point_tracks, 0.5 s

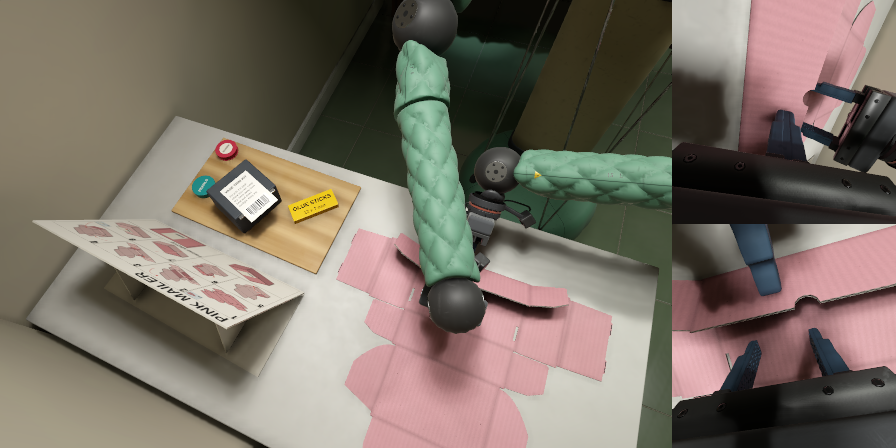R 231 156 857, 22 15 96, 91 32 -25, 60. L 258 90 864, -24 92 31, -33 22 -92, 0. Base. Camera 1671, -9 -45 -89
0: (451.9, 301.8, 0.742)
1: (429.9, 292.7, 0.868)
2: (468.5, 307.3, 0.847)
10: (481.7, 212.6, 0.827)
11: (461.0, 268.5, 0.855)
12: (461.5, 265.4, 0.874)
base: (0.000, 0.000, 0.000)

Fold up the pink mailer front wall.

0: (450.9, 303.0, 0.753)
1: (429.5, 293.0, 0.879)
2: (467.6, 307.4, 0.858)
10: (498.1, 200.7, 0.785)
11: (476.9, 255.3, 0.838)
12: (476.1, 249.9, 0.855)
base: (0.000, 0.000, -0.001)
